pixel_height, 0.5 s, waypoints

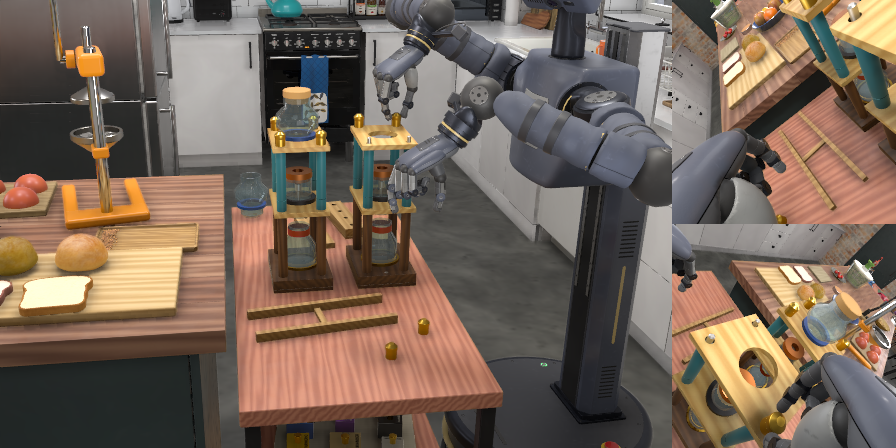R 124 371 1585, -1 100 2, -86 0 -51, 13, tips 15 26 124, 16 64 125, 7 45 63, -10 43 56, -22 42 51. L 144 475 1311, 0 100 0, 99 0 12, 41, tips 15 -7 124, 15 -84 126, 6 -43 75, -10 -40 66, -21 -39 60. Base. Camera 699, 0 36 93, 100 0 0

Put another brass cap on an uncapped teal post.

R383102342500500500502t500498501i500504500m499499510r500499508l501497507 L404253158500512500484t500488500i500510500m500500500r500500500l500500500
